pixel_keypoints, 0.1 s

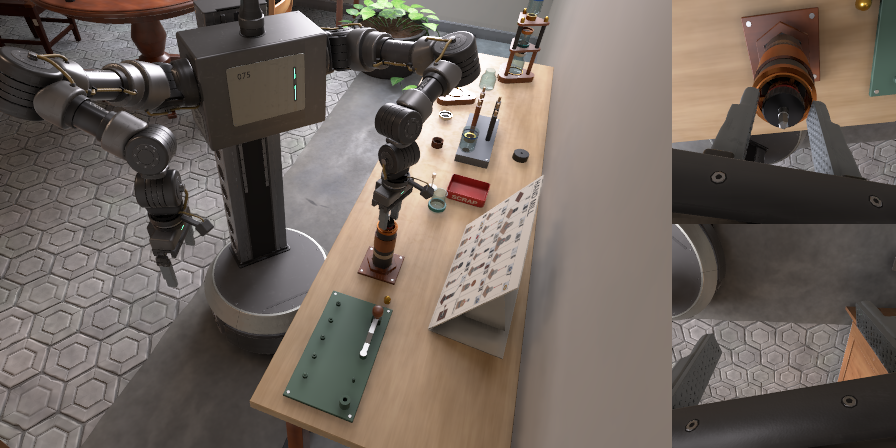R -342 80 1042, -3 71 70, -9 70 -71, 110. L 138 -12 1232, -3 71 71, -66 52 -55, 40. Base. Camera 1764, 3 -71 -70

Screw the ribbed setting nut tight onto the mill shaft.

R334495500 L557439501550504497552480504 B500500500
